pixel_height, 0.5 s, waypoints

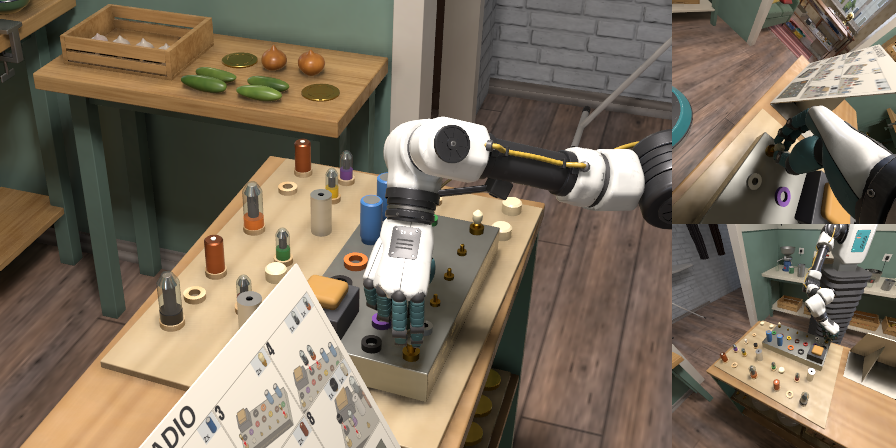R 90 782 989, 0 100 0, -23 0 -97, 5, tips 15 36 124, 24 57 125, 7 54 124, -10 43 56, -22 42 51. Base. Camera 882, 0 53 85, 100 0 0

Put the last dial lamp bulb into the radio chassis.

R410333098500623500495t503514495i497490497m500497499r500499500l500500500 B500500500
